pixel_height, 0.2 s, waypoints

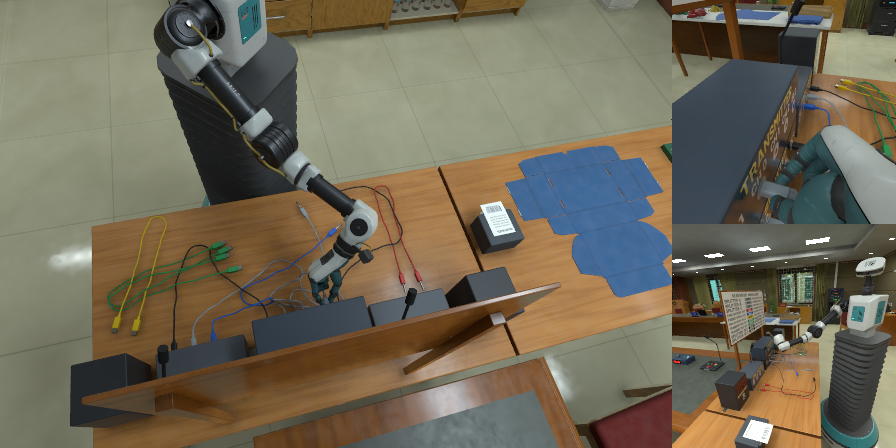R 65 1065 315, 13 81 -57, -98 0 -22, 0, tips 13 37 123, 16 60 125, 7 45 63, -10 43 55, -22 42 51. Base. Camera 1231, 7 89 45, 100 -8 0

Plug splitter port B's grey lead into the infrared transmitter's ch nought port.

R326298166500500500499t500498500i500502500m500500500r500500500l500500501
